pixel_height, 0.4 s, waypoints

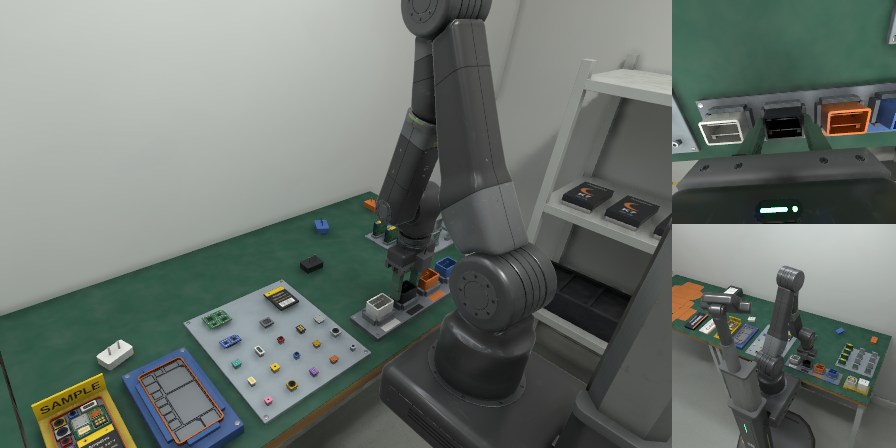R 195 596 787, 0 100 0, 75 0 66, 51. Base. Camera 643, 3 48 87, 100 -6 0

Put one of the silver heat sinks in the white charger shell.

R404288046500500500512
